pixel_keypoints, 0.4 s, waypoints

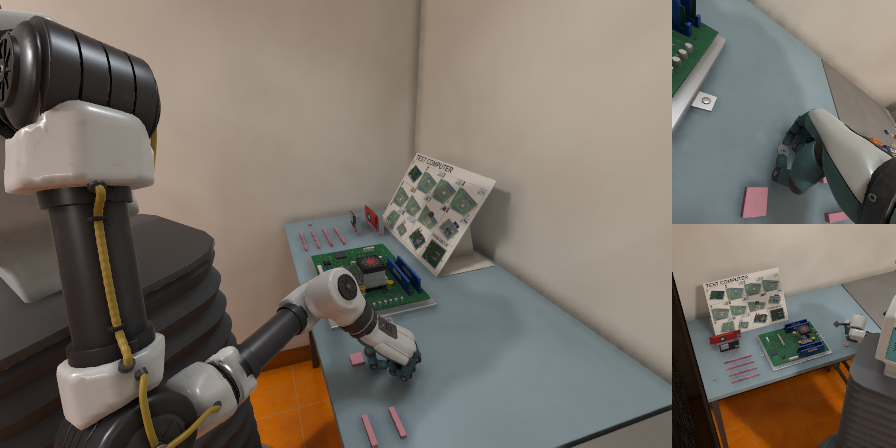R 112 286 605, 6 91 41, 99 -1 -11, 7, tips 17 30 107, 18 61 108, 6 43 75, -10 41 66, -21 39 60. Base. Camera 510, -6 -91 -41

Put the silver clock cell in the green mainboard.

R557646501551717501560718502t501505498i501496497m500500495r500500496l501500496 B500500499
